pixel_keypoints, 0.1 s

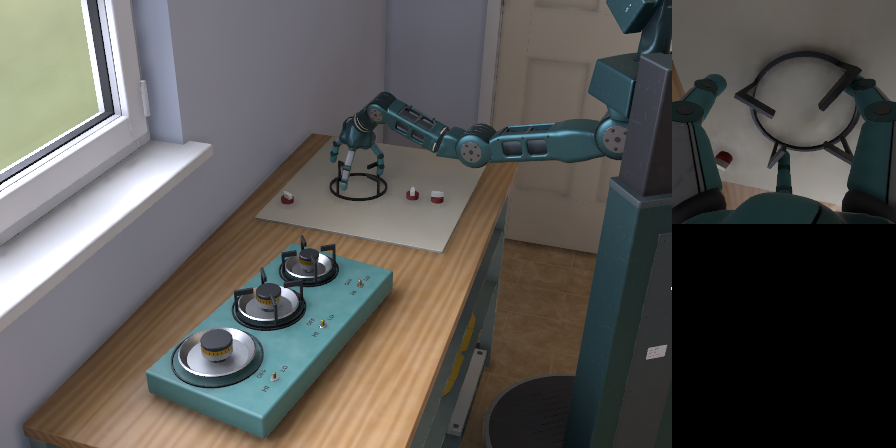R 46 -146 2187, -11 80 59, 67 50 -55, 140, tips 0 -78 153, 67 39 152, -68 39 152. Base. Camera 1004, -1 -87 -49

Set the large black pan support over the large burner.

R521364500498402498533438502t500509500i493495500m507495500 B500500500
